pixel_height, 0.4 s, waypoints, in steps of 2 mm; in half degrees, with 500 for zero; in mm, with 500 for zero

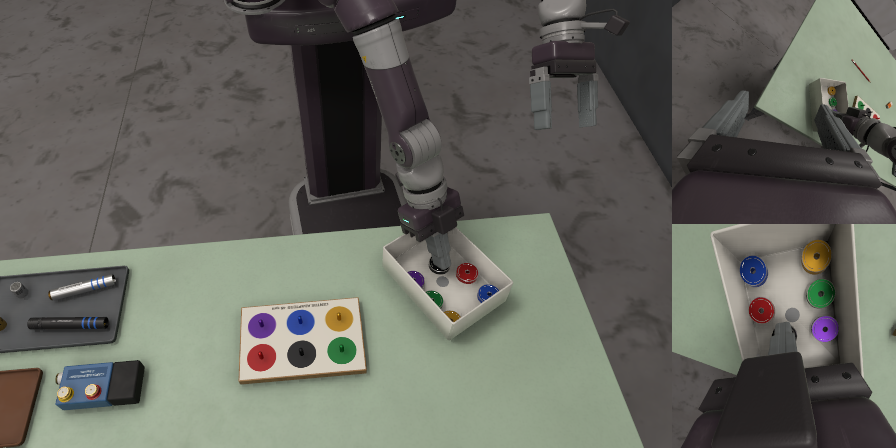R 147 788 517, 24 90 -36, -83 -1 -56, 0. L 351 621 674, 5 69 -73, -88 -32 -36, 94. Camera 1669, -4 79 61, 100 5 0

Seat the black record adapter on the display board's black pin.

R441257442501500500537 L565120524500500500500
